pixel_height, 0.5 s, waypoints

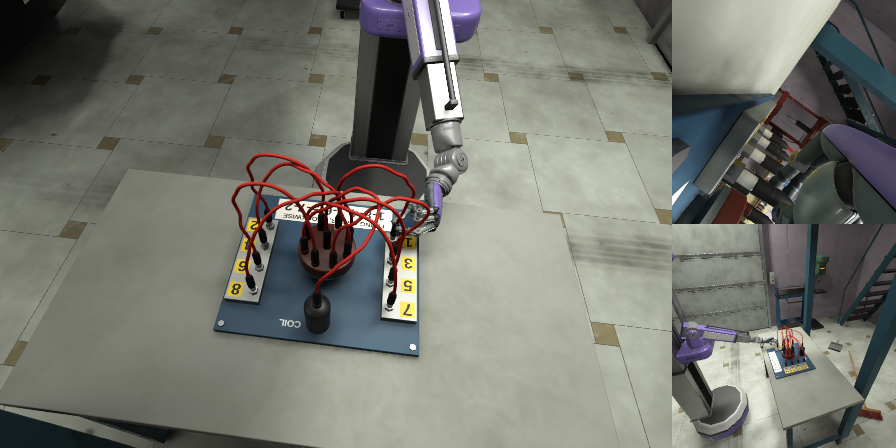R 162 748 516, -93 9 -37, 37 -2 -93, 7, tips 7 35 121, 23 57 122, 5 57 123, -8 29 65, -17 31 57. Base. Camera 823, 2 82 57, 100 -2 0

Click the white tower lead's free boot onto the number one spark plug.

R398229064502498498493t519556454i493467482m498467478r500499498l501500501 B500500501
